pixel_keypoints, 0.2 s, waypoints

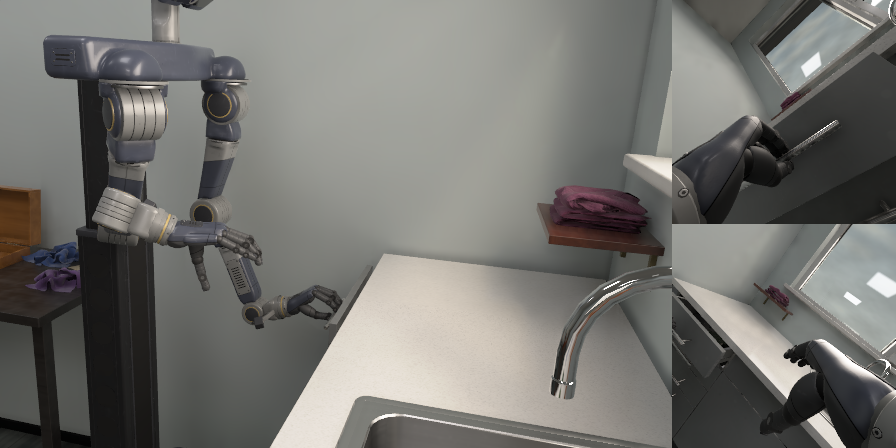R -203 90 1146, 45 84 32, 88 -48 3, 96, tips 15 -10 124, 21 103 125, 4 104 125, -13 104 122, -28 102 103. L 2 241 1592, 89 45 -11, -39 86 32, 0, tips 15 -38 124, 20 -53 124, 5 -53 124, -13 -56 121, -28 -54 110. Base. Camera 1442, 5 -97 -25

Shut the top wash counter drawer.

R363490500368590500421546500t500500500i500501500m500500500r500500500l500500500 L467602497505639496508629496t503481492i500506497m500504498r501502499l501502500 B500500500
